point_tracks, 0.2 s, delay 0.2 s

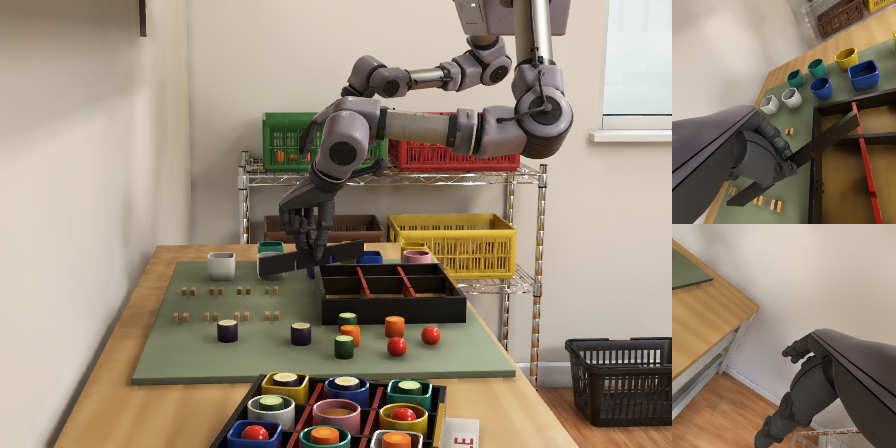R -19 -173 2312, 0 98 20, -100 1 -7, 96, tips 15 -12 123, 26 105 124, 5 106 125, -16 106 122, -40 102 103. L -39 44 1605, -1 98 19, 61 16 -78, 1, tips 16 -37 125, 21 -53 125, 5 -54 125, -11 -40 66, -27 -38 60. Base. Camera 478, 0 -98 -20
0: (327.2, 103.5, 2.288)
1: (350.6, 152.5, 2.316)
2: (303.6, 152.7, 2.308)
3: (0.015, -0.012, 0.123)
4: (0.026, 0.105, 0.124)
5: (0.005, 0.106, 0.125)
6: (-0.016, 0.106, 0.122)
7: (-0.040, 0.102, 0.103)
10: (312.4, 178.9, 1.583)
11: (315.9, 249.7, 1.597)
12: (308.6, 247.5, 1.614)
13: (0.016, -0.037, 0.125)
14: (0.021, -0.053, 0.125)
15: (0.005, -0.054, 0.125)
16: (-0.011, -0.040, 0.066)
17: (-0.027, -0.038, 0.060)
base: (0.000, 0.000, 0.000)

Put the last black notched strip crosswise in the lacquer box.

0: (327.3, 103.5, 2.288)
1: (350.7, 152.5, 2.316)
2: (303.6, 152.7, 2.308)
10: (360.4, 179.9, 1.579)
11: (362.1, 250.8, 1.593)
12: (357.9, 248.3, 1.612)
13: (0.018, -0.050, 0.121)
14: (0.020, -0.045, 0.121)
15: (0.005, -0.050, 0.123)
